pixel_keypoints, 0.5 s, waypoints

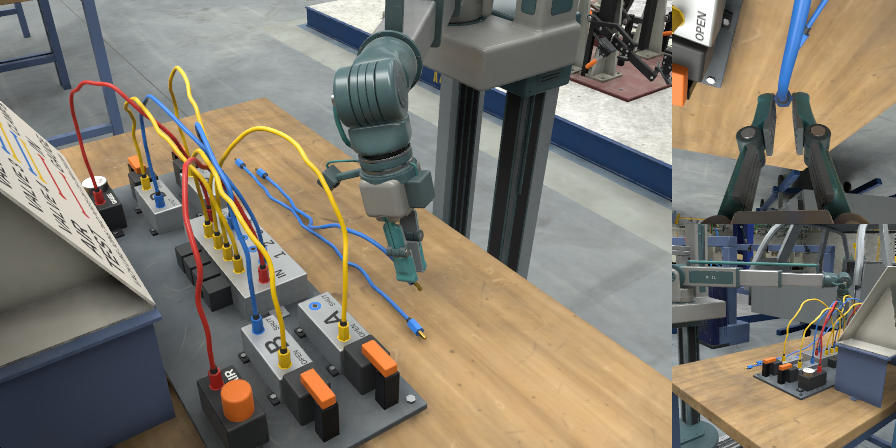R 94 53 833, 24 88 42, 51 -48 71, 13. Camera 633, -3 -83 -55

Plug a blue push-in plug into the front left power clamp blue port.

R571410491545536514544523505
